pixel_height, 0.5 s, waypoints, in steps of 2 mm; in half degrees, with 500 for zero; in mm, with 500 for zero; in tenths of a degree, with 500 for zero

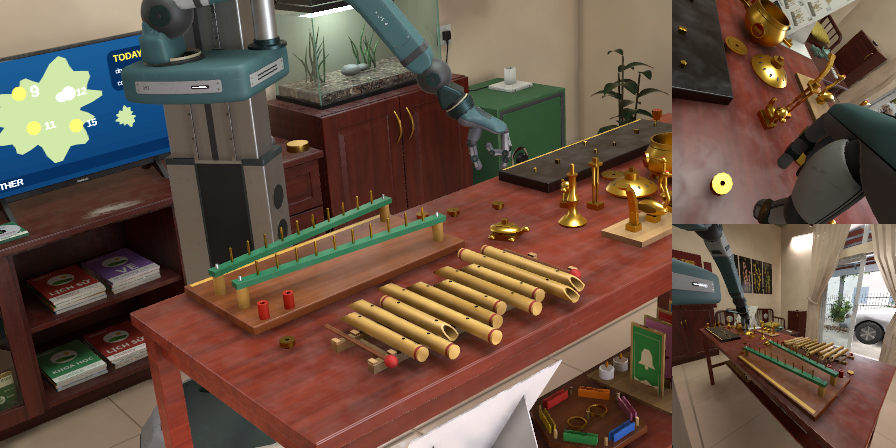R 281 655 1996, 0 100 0, 99 0 -15, 23, tips 15 20 124, 15 73 125, 6 43 74. Base. Camera 1551, -4 36 93, 100 10 0

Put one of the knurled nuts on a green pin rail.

R497187415500497499499t500500500i500500500m499500500
